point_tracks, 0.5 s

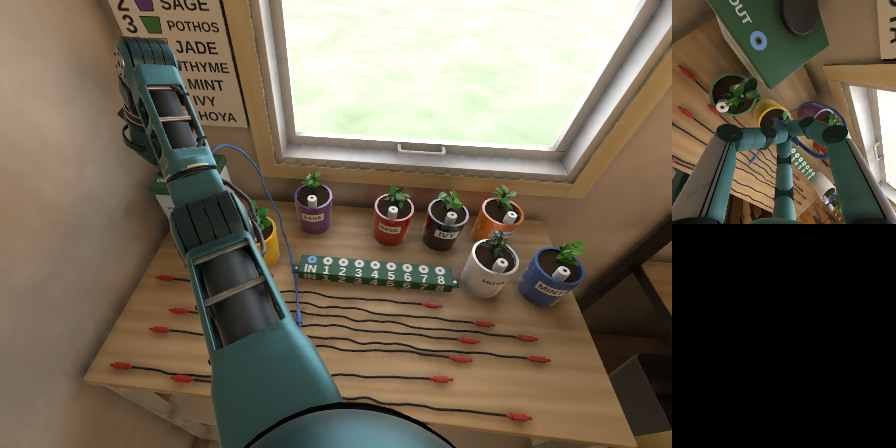R -287 -112 671, 19 36 92, 90 -44 -1, 2, tips 0 -4 142, 10 6 150, -11 6 150. Base. Head 6 48. Camera 712, 0 -66 -75
0: (155.8, 133.5, 0.561)
1: (191.1, 171.3, 0.671)
2: (200.8, 166.5, 0.671)
3: (0.000, -0.004, 0.142)
4: (0.010, 0.006, 0.150)
5: (-0.011, 0.006, 0.150)
base: (0.000, 0.000, 0.000)
head: (0.113, 0.845)

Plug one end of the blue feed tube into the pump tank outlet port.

0: (147.8, 142.6, 0.574)
1: (180.7, 169.9, 0.692)
2: (191.6, 153.6, 0.693)
4: (-0.024, -0.013, 0.119)
5: (0.023, -0.013, 0.118)
